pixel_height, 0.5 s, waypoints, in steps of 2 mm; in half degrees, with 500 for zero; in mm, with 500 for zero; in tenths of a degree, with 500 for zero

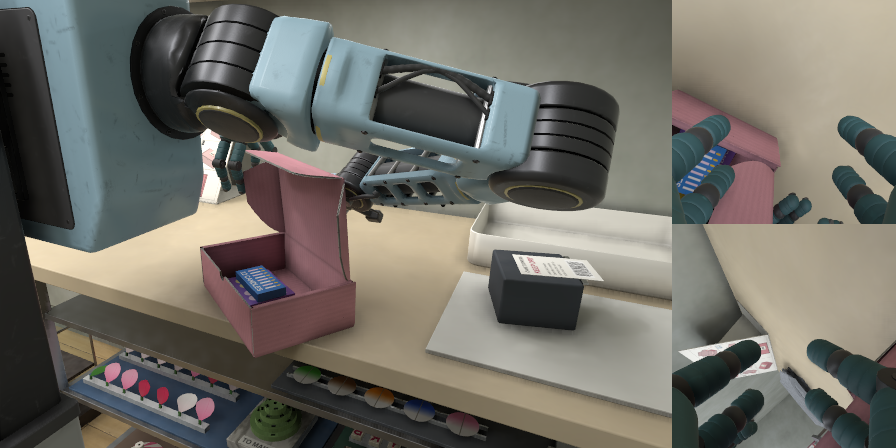R -41 256 824, -37 45 81, -31 76 -57, 28, tips 18 -22 131, 19 22 131, -19 22 131, -19 -22 131. L -165 203 848, 4 100 8, 48 -9 87, 66, tips 19 41 131, 19 -41 131, -19 -42 131, -19 41 131. Base. Camera 1223, 0 33 95, 100 -1 0

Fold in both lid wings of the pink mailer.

R320207485499500500517t500491500i500507500m500512500r500491500 L239175511498506500473t500485500i500514500m500499501r500485500 B500500500
